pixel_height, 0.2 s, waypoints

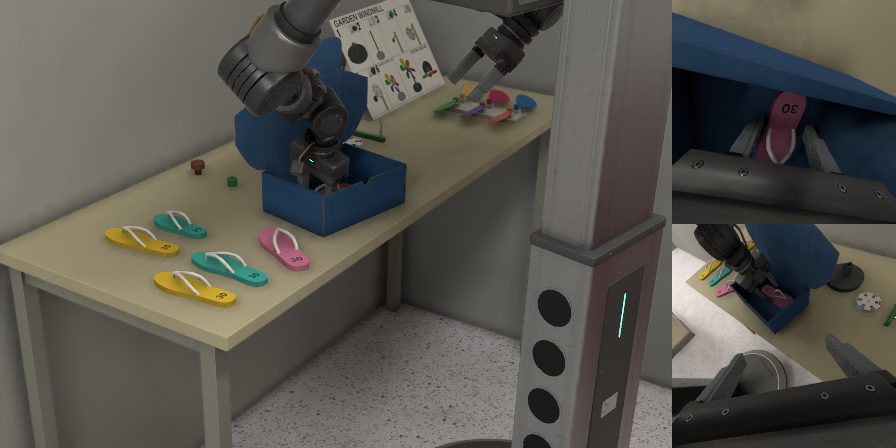R 255 583 1899, -67 72 -15, -22 0 98, 110. L -35 776 1798, -8 94 33, -75 -27 61, 55. Base. Camera 802, 0 42 91, 100 -1 0

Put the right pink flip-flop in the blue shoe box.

R464085220 L315182056500500500501 B500500500
